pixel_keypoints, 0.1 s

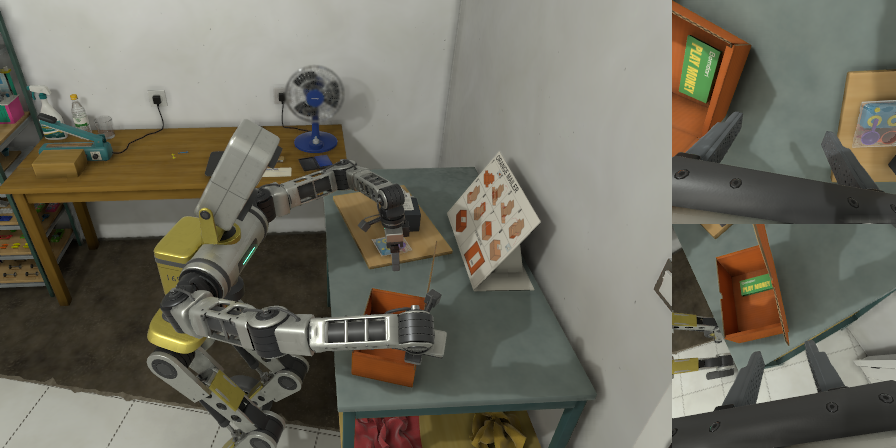R 173 264 1126, 14 36 92, 96 16 -21, 49. L 173 94 1550, 10 81 58, 0 -58 81, 93. Base. Camera 1131, 0 -81 -59

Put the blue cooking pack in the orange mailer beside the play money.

R579668500 L555478536553508536561544534 B500500500
